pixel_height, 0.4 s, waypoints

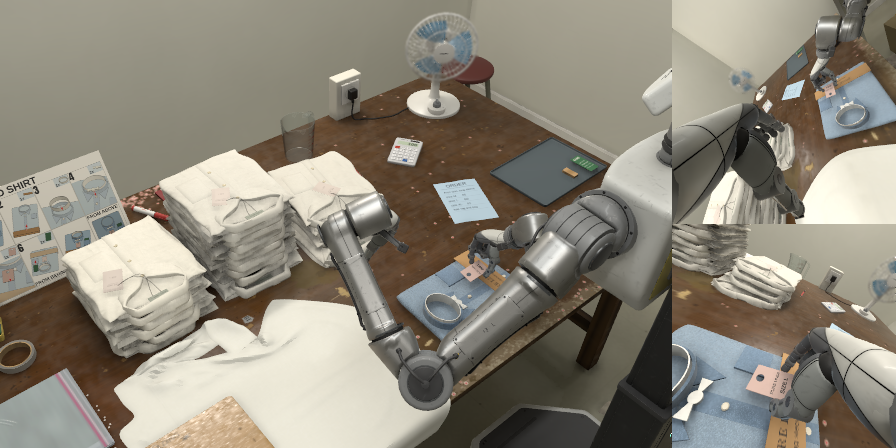R 402 1300 1327, -18 98 -10, -47 0 88, 28, tips 13 18 134, 16 78 135, 7 47 78, -11 44 69. L 96 1031 1109, -19 97 14, -48 3 -88, 104, tips 9 10 133, 25 -112 135, 6 -113 135, -11 -113 131. Base. Camera 1373, 0 65 76, 100 0 0

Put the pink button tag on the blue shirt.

R481276073499489499498t500501500i500498499m500500500r500500500 L376248342t500500500i500500500m500500500r500500500
